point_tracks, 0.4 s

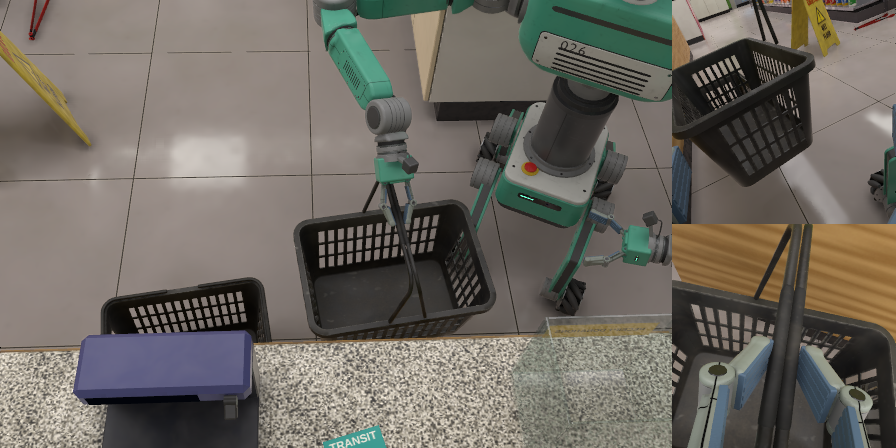R 133 -9 1455, 12 98 15, -98 14 -12, 19. L 566 29 1566, -95 -18 27, 30 -77 57, 116. Base. Camera 1888, 2 -54 -84
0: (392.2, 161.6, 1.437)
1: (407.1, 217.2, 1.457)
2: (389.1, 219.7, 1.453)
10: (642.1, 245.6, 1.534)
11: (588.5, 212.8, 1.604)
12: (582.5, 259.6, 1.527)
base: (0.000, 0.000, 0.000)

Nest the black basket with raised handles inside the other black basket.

0: (391.2, 161.0, 1.437)
1: (402.2, 217.2, 1.456)
2: (392.2, 218.6, 1.453)
10: (641.4, 245.3, 1.534)
11: (587.8, 212.6, 1.604)
12: (581.8, 259.3, 1.527)
base: (0.037, -0.061, 0.000)
